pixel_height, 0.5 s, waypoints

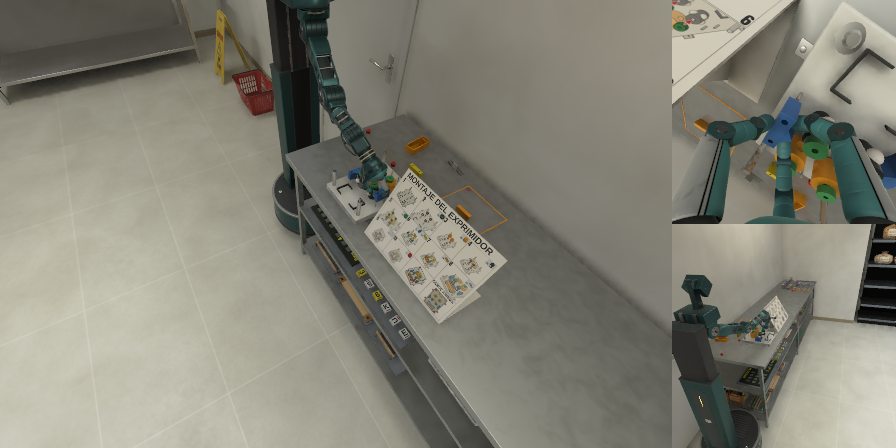R 202 901 865, 36 93 -6, -46 23 86, 23, tips 0 -22 152, 16 9 152, -16 9 152. Base. Camera 1005, 3 79 61, 100 -3 0

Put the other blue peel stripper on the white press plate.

R379192094500500501485t500505498i497496498m503496498 B500500500
